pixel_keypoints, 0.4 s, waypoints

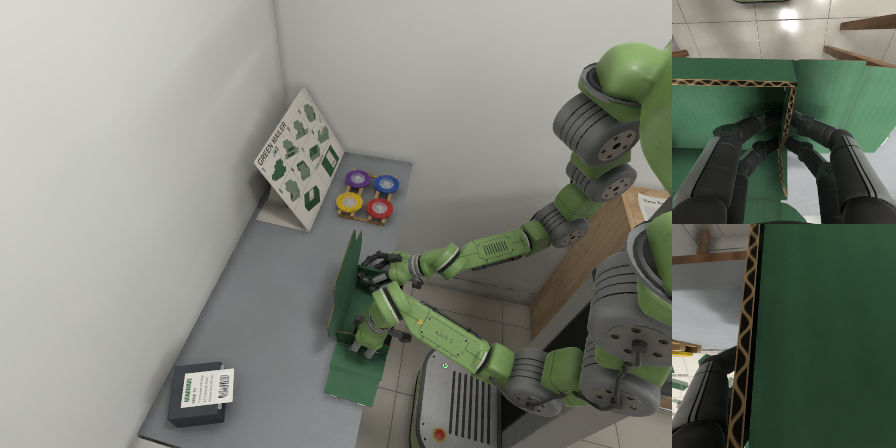R 91 142 1150, -77 19 61, -30 73 -61, 26, tips 19 -21 146, 18 21 146, -18 17 146, -18 -18 146. L 64 310 1033, -22 57 79, -30 73 -61, 2, tips 18 8 146, 18 -10 146, -18 -10 147, -18 8 147. Base. Camera 1016, -1 -64 -77

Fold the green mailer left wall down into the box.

R556552483539566506534589502t500500500i500500500m500505501r500497501 L534654445523686454528658465t500516501i500484501m500486500r500517500 B500500500
